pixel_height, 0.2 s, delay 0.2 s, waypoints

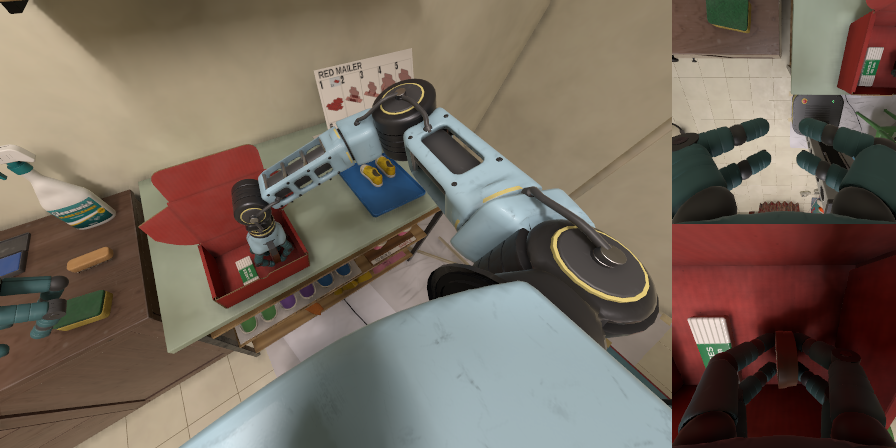R -152 552 274, 0 100 0, 86 0 51, 13, tips 19 -15 131, 19 14 131, -19 14 131, -19 -15 131. L -388 334 52, 0 100 0, 85 0 52, 25, tips 19 20 110, 19 -20 109, -19 -20 109, -19 20 109. Base. Head -32 56. Camera 579, 2 82 57, 100 -3 0

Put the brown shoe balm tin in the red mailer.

R275256017501501500499t500500500i500500500m500500500r500500500 L036328245500500500499i500500500m500500500r500500500 B500500500 E501500
